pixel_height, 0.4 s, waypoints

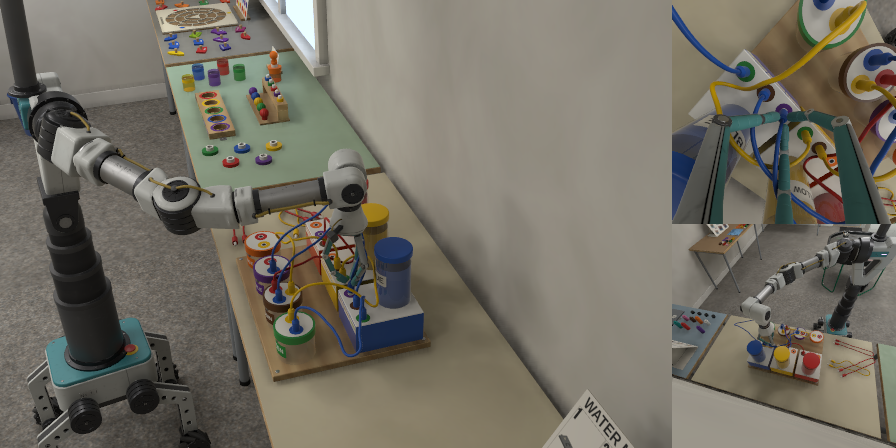R -1 1080 1450, 0 100 0, -56 0 83, 12, tips 0 -14 198, 10 6 198, -10 6 198. Base. Camera 1224, -2 54 84, 100 3 0

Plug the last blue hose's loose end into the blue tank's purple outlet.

R350278143500500500490t500505499i492496498m507496498 B500500500
